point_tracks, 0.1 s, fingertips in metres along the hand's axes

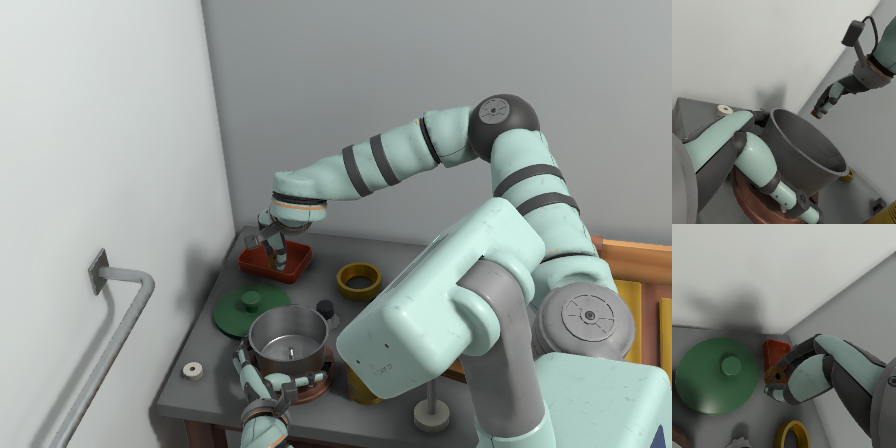R -90 51 1519, 6 79 61, -41 -54 73, 21, tips 15 23 104, 17 58 105, 3 55 105. L -69 189 1422, 57 -39 72, 82 32 -48, 81, tips 12 24 96, 18 -106 93, 3 -104 96. Base. Camera 1072, -5 -78 -62
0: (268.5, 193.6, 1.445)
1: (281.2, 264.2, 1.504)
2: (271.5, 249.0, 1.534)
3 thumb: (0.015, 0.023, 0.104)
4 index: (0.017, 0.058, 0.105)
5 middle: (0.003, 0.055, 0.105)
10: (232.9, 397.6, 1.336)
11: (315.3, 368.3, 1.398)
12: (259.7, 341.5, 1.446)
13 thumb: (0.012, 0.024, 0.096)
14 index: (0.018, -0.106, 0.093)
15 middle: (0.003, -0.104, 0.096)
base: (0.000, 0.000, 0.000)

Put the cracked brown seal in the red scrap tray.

0: (266.6, 180.1, 1.493)
1: (278.0, 245.7, 1.558)
2: (269.9, 237.1, 1.576)
3 thumb: (0.016, 0.038, 0.100)
4 index: (0.017, 0.048, 0.103)
5 middle: (0.004, 0.051, 0.104)
10: (232.8, 397.7, 1.336)
11: (315.2, 368.4, 1.398)
12: (259.6, 341.6, 1.447)
13 thumb: (0.013, 0.025, 0.094)
14 index: (0.018, -0.104, 0.094)
